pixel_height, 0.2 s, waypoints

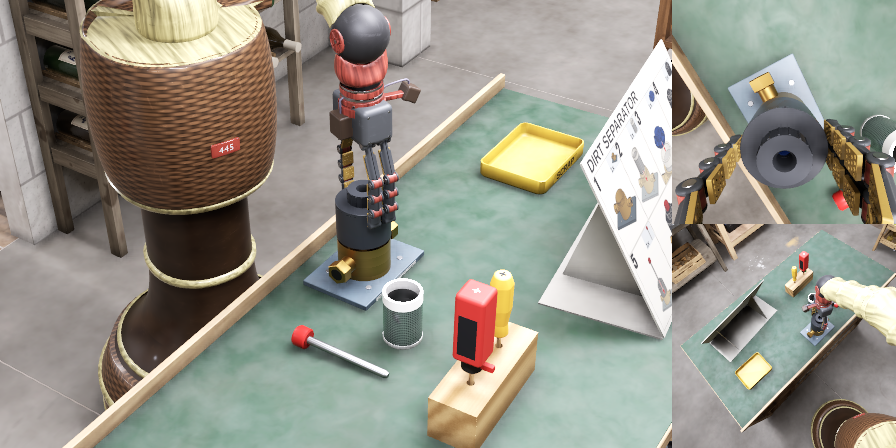R 12 966 1418, 0 100 -1, 51 -1 -86, 84. Camera 1102, -2 58 81, 100 3 0

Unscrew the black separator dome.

R364200135500395501486
